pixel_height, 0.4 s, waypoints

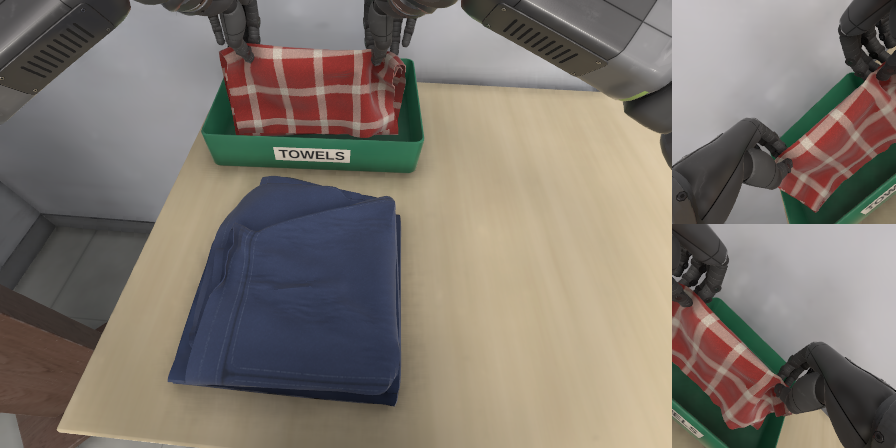R 60 264 478, 1 98 20, -13 -20 97, 1, tips 17 42 122, 21 58 126, 4 58 125, -12 52 122, -28 54 109. L -131 267 487, 1 98 20, -22 19 -96, 0, tips 16 -44 121, 19 -59 126, 5 -58 126, -13 -52 122, -28 -54 109. Base. Head 0 46. Camera 443, 0 83 56, 100 0 0

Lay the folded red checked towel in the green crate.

R375060170499500500499t502524488i499482493m500492497r500500500l500500500 L249059166499500500501t502479489i501518493m500509495r500500499l500500500 B500500500
